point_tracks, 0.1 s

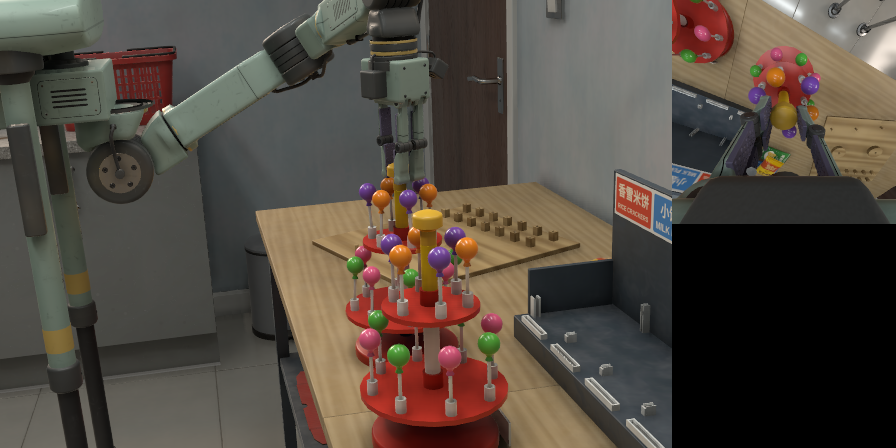R 86 -79 1214, 6 96 28, -56 -20 80, 31. Base. Camera 544, -6 -96 -28
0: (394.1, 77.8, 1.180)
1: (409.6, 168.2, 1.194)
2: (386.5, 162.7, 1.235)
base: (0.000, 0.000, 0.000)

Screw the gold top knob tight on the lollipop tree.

0: (394.7, 77.8, 1.180)
1: (400.5, 166.9, 1.205)
2: (396.6, 163.9, 1.224)
